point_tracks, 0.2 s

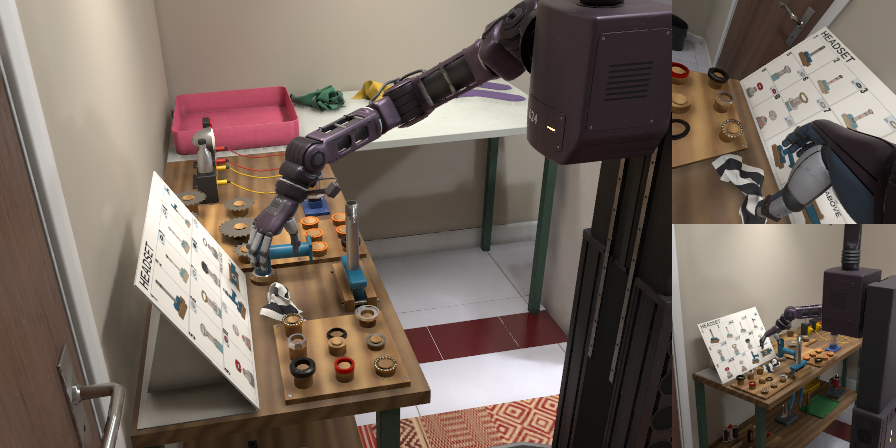R -108 65 1270, 4 89 46, -71 35 -61, 70, tips 13 -2 104, 18 81 105, 3 80 105, -11 81 103, -23 81 89. Base. Camera 1557, -4 -89 -46
0: (273.0, 200.3, 1.215)
1: (296.0, 248.2, 1.298)
2: (260.0, 266.3, 1.243)
3: (0.013, -0.002, 0.104)
4: (0.018, 0.081, 0.105)
5: (0.003, 0.080, 0.105)
6: (-0.011, 0.081, 0.103)
7: (-0.023, 0.081, 0.089)
base: (0.000, 0.000, 0.000)

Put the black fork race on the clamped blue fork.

0: (273.1, 200.3, 1.215)
1: (295.3, 248.6, 1.296)
2: (261.1, 265.8, 1.244)
3: (0.013, -0.005, 0.104)
4: (0.016, 0.085, 0.105)
5: (0.003, 0.058, 0.099)
6: (-0.011, 0.065, 0.101)
7: (-0.022, 0.075, 0.091)
